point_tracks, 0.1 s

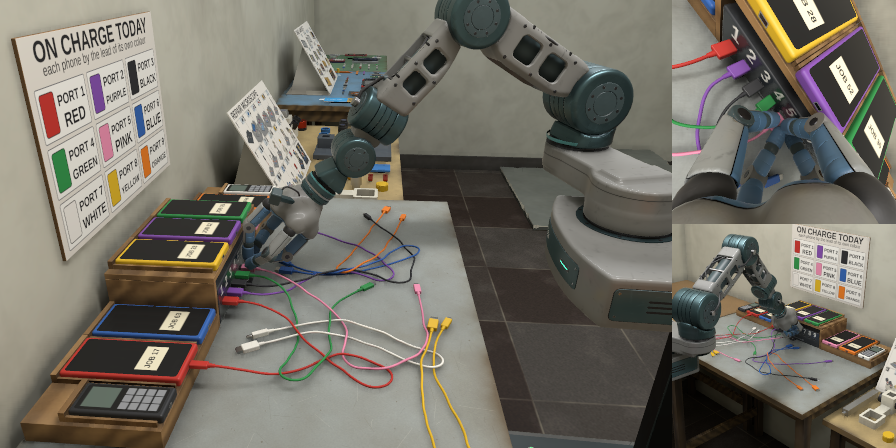R -151 57 1010, -69 68 23, -14 -44 89, 11, tips 0 -20 158, 7 0 156, 0 10 158, -8 0 156. Base. Camera 530, 0 -91 -42
0: (296.6, 208.7, 0.982)
1: (252.3, 258.5, 0.996)
2: (252.3, 250.0, 1.024)
3: (0.000, -0.020, 0.158)
4: (0.007, 0.000, 0.156)
5: (0.000, 0.010, 0.158)
6: (-0.008, 0.000, 0.156)
base: (0.000, 0.000, 0.000)

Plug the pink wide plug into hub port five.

0: (297.5, 208.8, 0.981)
1: (251.4, 256.5, 0.996)
2: (251.4, 249.3, 1.020)
3: (0.000, -0.024, 0.157)
4: (0.021, 0.000, 0.156)
5: (0.000, 0.020, 0.156)
6: (-0.021, 0.000, 0.156)
